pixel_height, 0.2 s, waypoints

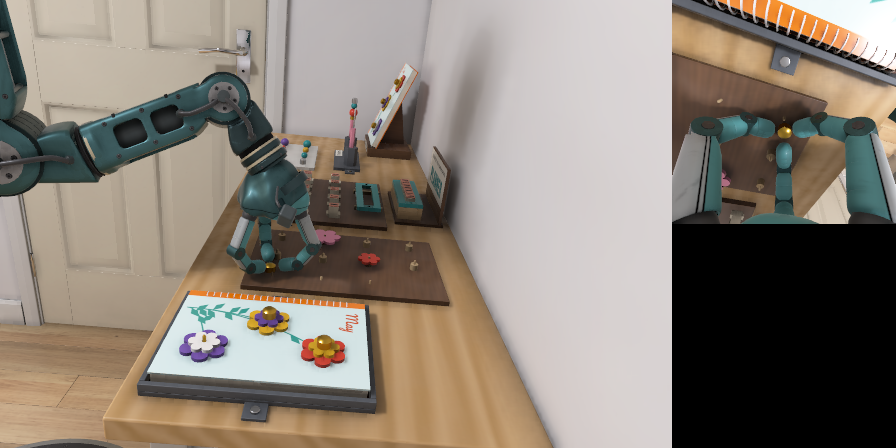R -65 361 651, 0 100 0, -97 0 23, 24, tips 0 -20 136, 17 10 137, -18 10 137. Camera 371, 3 40 92, 100 -9 0

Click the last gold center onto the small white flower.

R269267011500500500491t500505500i495497500m505497500
